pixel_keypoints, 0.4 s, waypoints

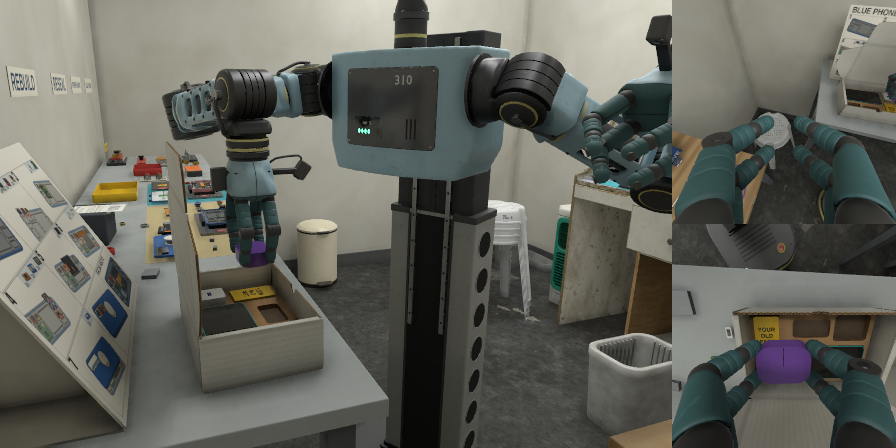R -123 36 749, 0 96 27, 39 25 -89, 44, tips 19 -30 131, 19 30 131, -19 30 131, -19 -30 131. L 288 -64 519, -67 67 -30, -57 -21 80, 20, tips 19 18 131, 19 -18 131, -19 -18 131, -19 18 131. Base. Camera 1166, 0 -97 -26

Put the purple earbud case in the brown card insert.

R440448388438572386448590396t500511498i500481495m500481495r500519495 L834301500762402497797407504t500500499i500500500m500500500r500500500 B500500500
